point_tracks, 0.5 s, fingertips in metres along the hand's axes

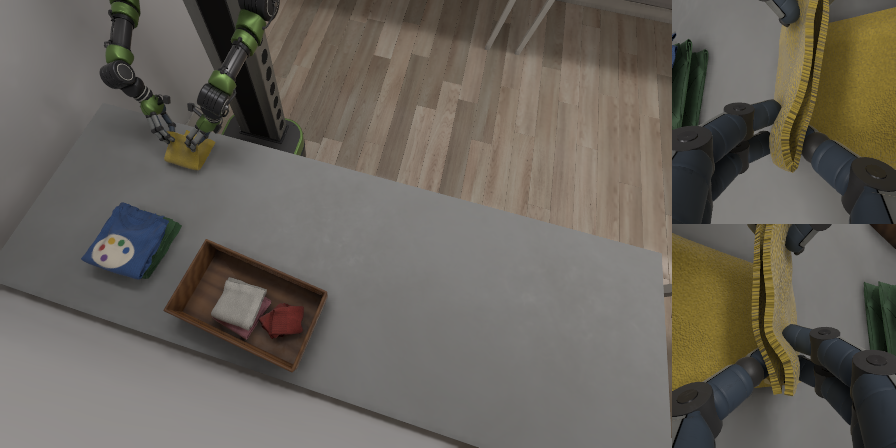R -604 -314 1141, 35 86 36, -21 45 -87, 0, tips 0 -9 147, 12 7 147, -12 9 148. L -513 -284 1130, -67 58 46, 21 -45 87, 1, tips 0 7 147, 12 -10 148, -12 -12 148. Base. Camera 1835, 1 -34 -94
0: (151.0, 103.8, 1.097)
1: (171.3, 136.2, 1.150)
2: (167.7, 137.4, 1.132)
3 thumb: (0.000, -0.009, 0.147)
4 index: (0.012, 0.007, 0.147)
5 middle: (-0.012, 0.009, 0.148)
10: (209.0, 119.9, 1.075)
11: (194.6, 143.6, 1.139)
12: (191.1, 144.9, 1.121)
13 thumb: (0.000, 0.007, 0.147)
14 index: (0.012, -0.010, 0.148)
15 middle: (-0.012, -0.012, 0.148)
base: (0.000, 0.000, 0.000)

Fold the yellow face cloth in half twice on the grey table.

0: (159.7, 101.9, 1.132)
1: (177.3, 134.1, 1.176)
2: (173.8, 134.6, 1.158)
3 thumb: (0.000, 0.006, 0.140)
4 index: (0.012, -0.004, 0.143)
5 middle: (-0.012, -0.003, 0.143)
10: (215.9, 117.8, 1.109)
11: (199.9, 141.6, 1.165)
12: (196.8, 142.3, 1.147)
13 thumb: (0.000, -0.007, 0.140)
14 index: (0.012, 0.002, 0.143)
15 middle: (-0.012, -0.001, 0.143)
